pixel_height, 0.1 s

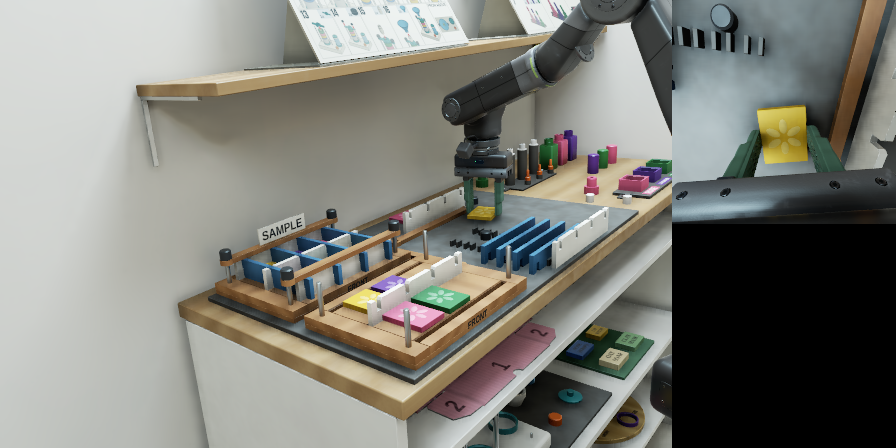R 283 381 1226, 0 100 0, -85 0 53, 51. Base. Camera 414, -3 30 95, 100 9 0

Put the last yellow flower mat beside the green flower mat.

R482204048500492500497 B500500500
